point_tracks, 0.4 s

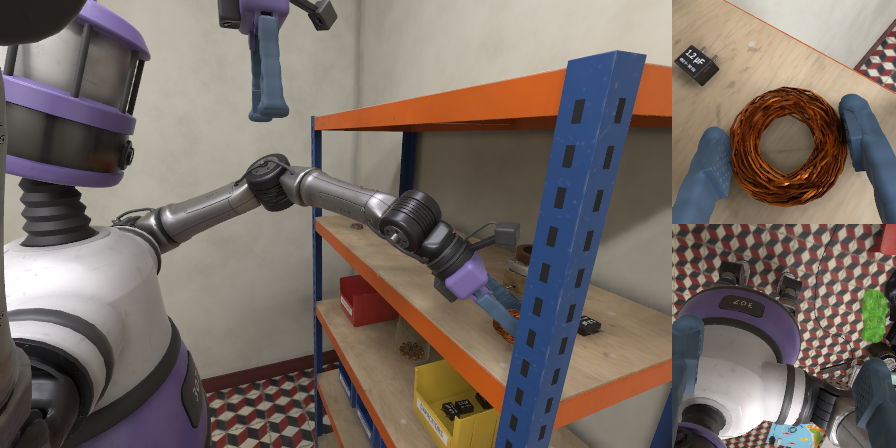R -83 -137 370, -1 96 27, 34 26 -91, 100. L 260 138 434, 73 68 -7, -33 25 -91, 72. Camera 286, 1 -96 -27
0: (259.3, -8.8, 0.338)
1: (259.3, 111.8, 0.425)
2: (272.9, 103.9, 0.316)
10: (455.5, 262.4, 0.443)
11: (528.6, 341.1, 0.392)
12: (514.3, 305.2, 0.476)

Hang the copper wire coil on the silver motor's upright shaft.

0: (259.2, -8.7, 0.338)
1: (259.2, 111.8, 0.425)
2: (272.8, 103.9, 0.316)
10: (465.4, 212.9, 0.468)
11: (539.3, 274.8, 0.425)
12: (520.4, 253.4, 0.503)
